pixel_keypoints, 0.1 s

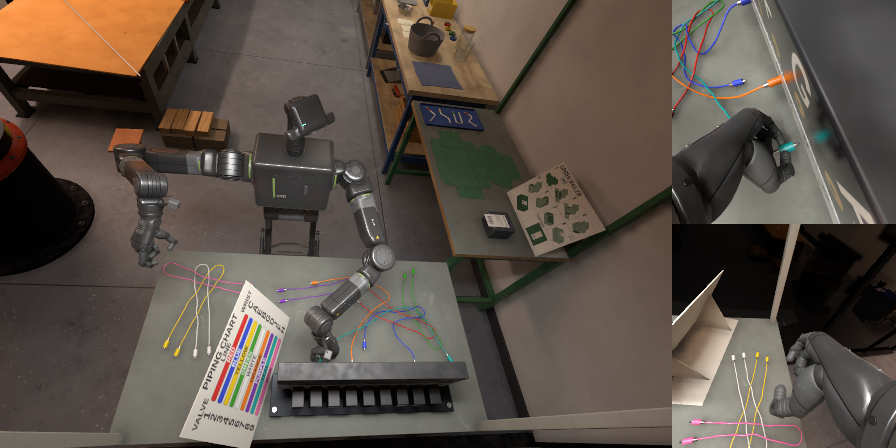R -514 101 925, 17 68 71, -47 69 -55, 25, tips 16 19 106, 16 74 108, 6 44 74, -10 40 66, -21 39 60. L -61 482 1084, -50 75 43, -82 -25 -52, 2, tips 18 -34 106, 18 -57 108, 6 -46 62, -10 -44 55, -22 -42 50. Base. Camera 2057, 15 -56 -81

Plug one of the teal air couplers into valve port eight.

R305509500336538503322559497t501500500i500500500m500500500r500500500l500500499 L499675495480705498483705493t501492497i501507496r500500500l500500500 B500500500
